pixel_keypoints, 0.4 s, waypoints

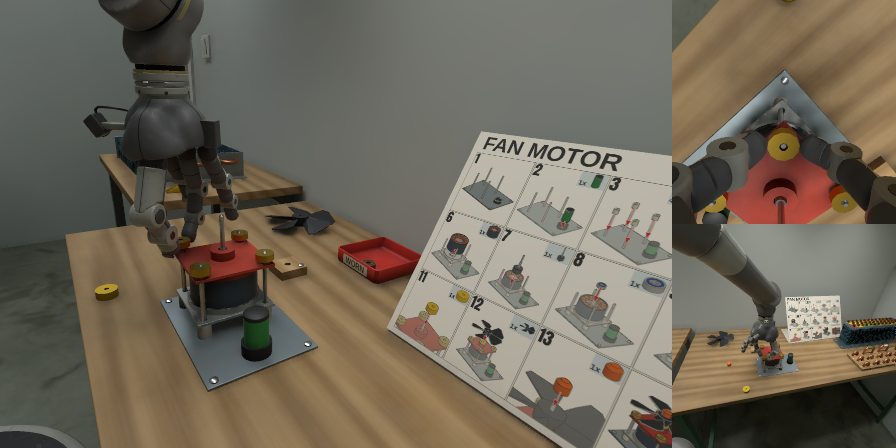R -210 12 518, -4 93 37, 16 -36 92, 25, tips 0 -26 175, 30 100 174, 0 23 178, -30 101 174. Camera 1111, 5 -94 -33

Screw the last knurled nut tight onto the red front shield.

R312379471313528468334505478t500499501i500523484m500502500r500524483
